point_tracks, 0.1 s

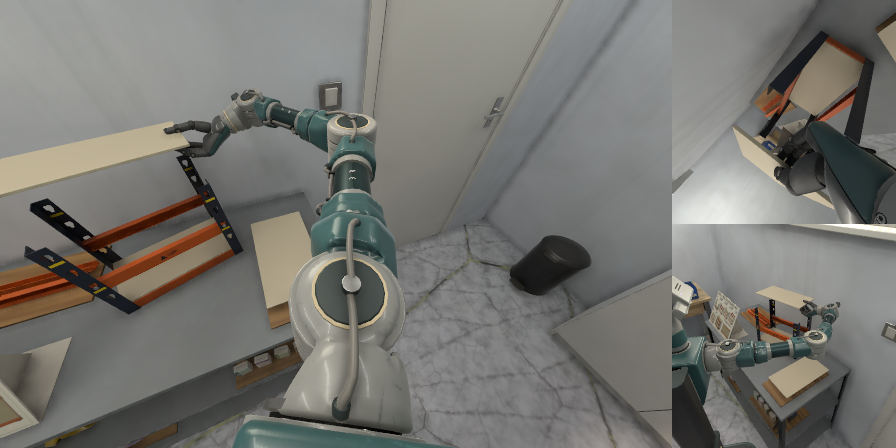R -417 -225 566, -84 10 -53, -31 71 63, 1, tips 15 39 123, 21 56 125, 3 54 125, -12 52 122, -27 58 109. Base. Head -84 47. Camera 672, 0 -68 -74
0: (222.5, 138.8, 0.630)
1: (169.3, 130.0, 0.560)
2: (170.6, 138.1, 0.573)
3: (0.015, 0.039, 0.123)
4: (0.021, 0.056, 0.125)
5: (0.003, 0.054, 0.125)
6: (-0.012, 0.052, 0.122)
7: (-0.027, 0.058, 0.109)
base: (0.000, 0.000, 0.000)
head: (-1.466, 0.822)

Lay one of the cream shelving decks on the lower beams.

0: (224.3, 144.0, 0.641)
1: (172.3, 135.6, 0.571)
2: (173.4, 143.0, 0.583)
3: (0.014, 0.070, 0.107)
4: (0.020, 0.044, 0.120)
5: (0.005, 0.036, 0.114)
6: (-0.012, 0.049, 0.121)
